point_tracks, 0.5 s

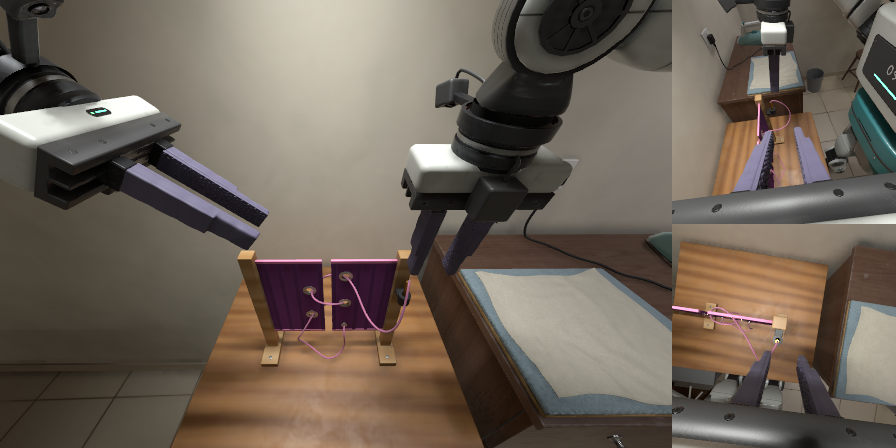R 136 56 317, 0 72 69, 100 0 1, 40. L -98 0 255, 77 52 37, 1 58 -82, 32. Base. Head 0 35. Camera 1375, 0 -82 -58
0: (466.2, 193.9, 0.233)
1: (410.3, 262.8, 0.316)
2: (452.6, 262.6, 0.317)
10: (132.7, 156.7, 0.210)
11: (241.5, 237.8, 0.234)
12: (255.6, 211.2, 0.276)
base: (0.000, 0.000, 0.000)
head: (0.000, 0.618)

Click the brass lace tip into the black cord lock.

0: (479.5, 183.5, 0.219)
1: (417.7, 259.0, 0.301)
2: (462.1, 258.7, 0.302)
10: (133.1, 156.7, 0.211)
11: (241.7, 237.6, 0.234)
12: (255.7, 211.1, 0.277)
